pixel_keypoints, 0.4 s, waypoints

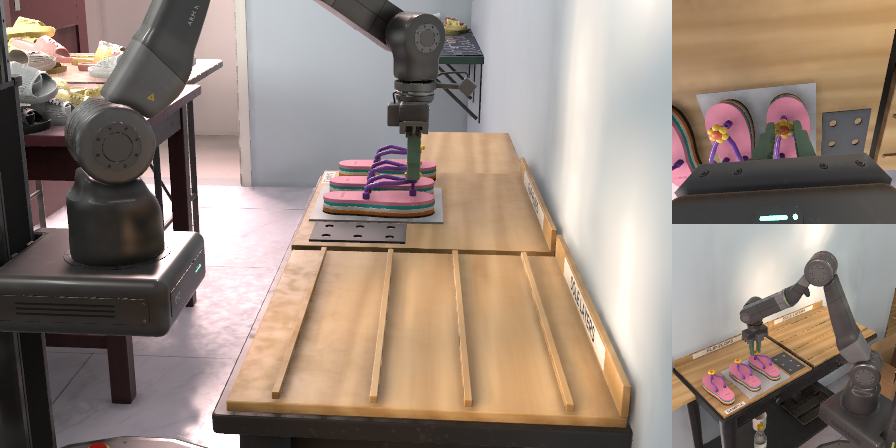R 131 -91 1546, 0 96 29, -10 29 -95, 25. Base. Camera 459, -1 -96 -30

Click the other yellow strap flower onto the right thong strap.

R578322501575424494576428509 B500500500
